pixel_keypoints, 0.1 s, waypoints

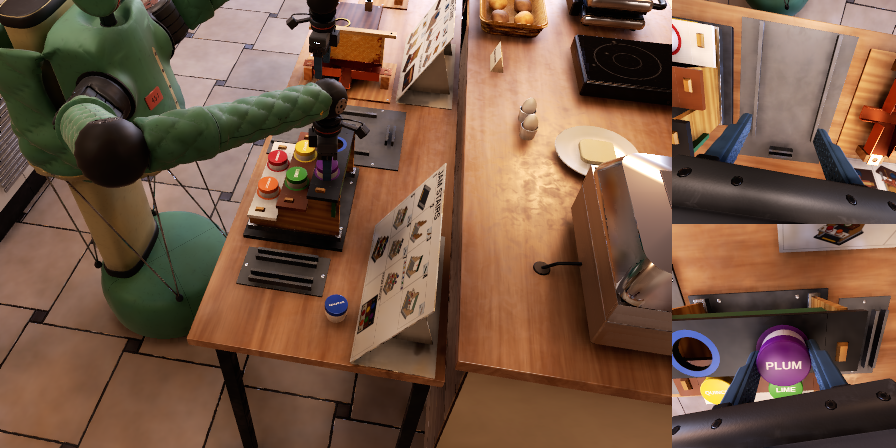R -22 -142 1400, -2 66 75, 1 75 -66, 54. L -39 -453 1604, -2 66 75, 25 -72 64, 75. Base. Camera 1150, 2 -66 -75

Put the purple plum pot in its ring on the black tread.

R491358500490398502490432498 L486207500490251500481278500 B500500500
